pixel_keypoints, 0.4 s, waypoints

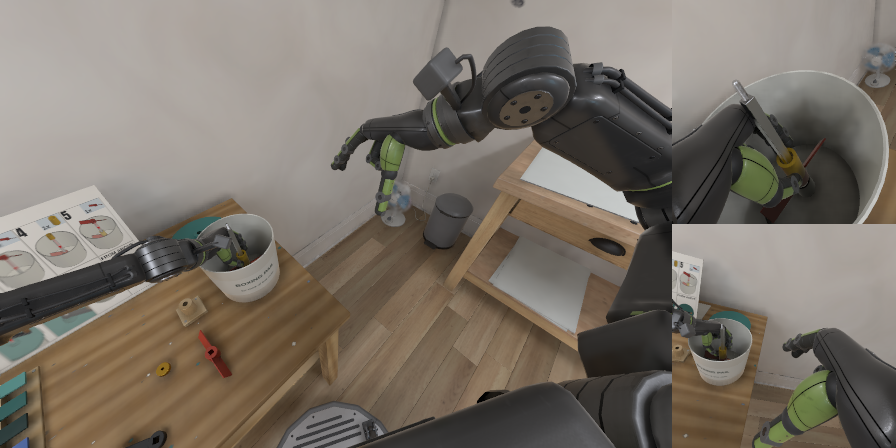R 37 -65 380, -38 71 59, -51 -69 51, 96, tips 15 -12 123, 24 105 124, 6 106 125, -10 40 66, -22 39 59. L -257 84 632, 28 54 79, 17 78 -60, 30, tips 15 -25 124, 24 -70 125, 7 -70 125, -10 -42 57, -22 -41 51. Base. Camera 622, 0 -70 -71

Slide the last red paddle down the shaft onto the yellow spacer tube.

Rt500500500i499500500r500500500l500500500 L369504478401553477403525486t500503500i500498500m500498500r500501508l501501506 B500500500
